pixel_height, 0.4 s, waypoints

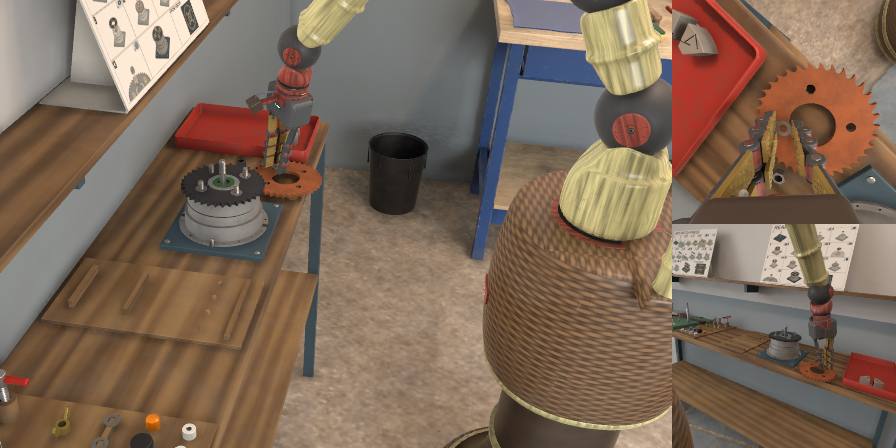R -79 758 1409, -14 97 19, 58 24 -78, 19. Base. Camera 800, 3 54 84, 100 -6 0

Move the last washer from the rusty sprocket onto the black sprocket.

R274139096500494500499 B500500500
